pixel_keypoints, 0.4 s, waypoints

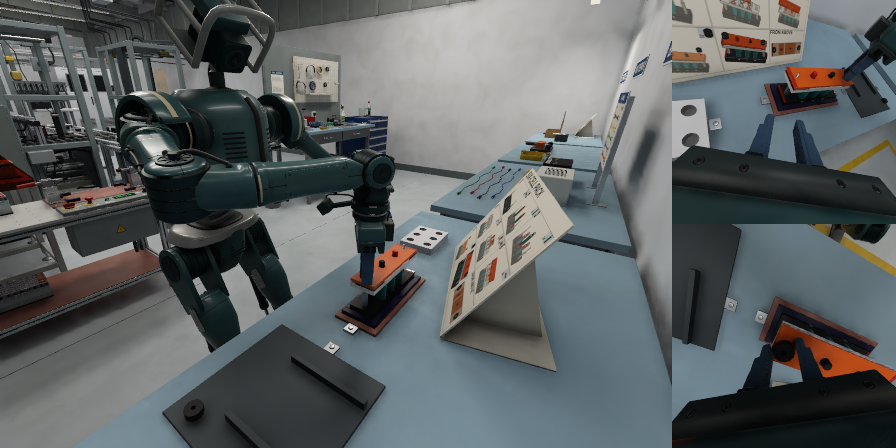R 60 97 614, -1 92 39, 1 -39 92, 32. L 128 -24 857, 22 85 -49, -89 -3 -45, 28. Base. Camera 428, 1 -92 -38

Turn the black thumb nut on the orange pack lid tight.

R532488500530578514528564487 L533436499538485499552486499 B500500500
